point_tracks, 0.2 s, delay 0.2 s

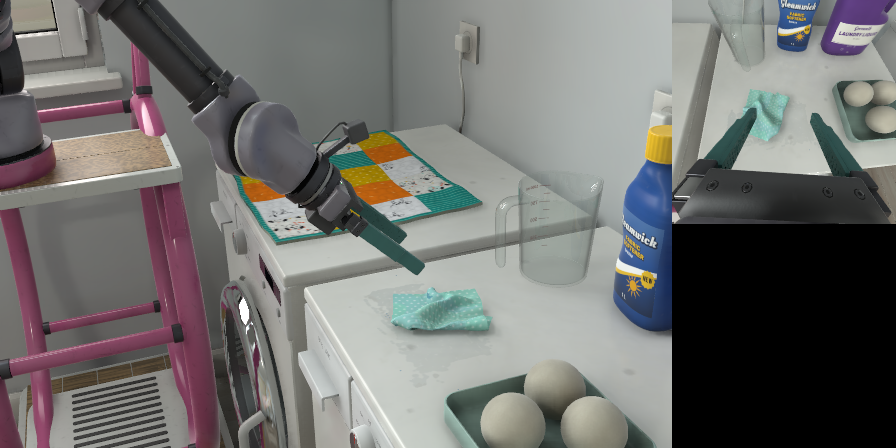R 89 32 1008, 75 54 38, 17 41 -90, 80. Camera 1442, -4 -91 -42
0: (333.6, 196.5, 0.962)
1: (394.6, 231.6, 1.053)
2: (413.5, 265.2, 0.963)

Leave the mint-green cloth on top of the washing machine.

0: (329.3, 191.9, 0.958)
1: (390.8, 227.3, 1.049)
2: (409.5, 260.9, 0.960)
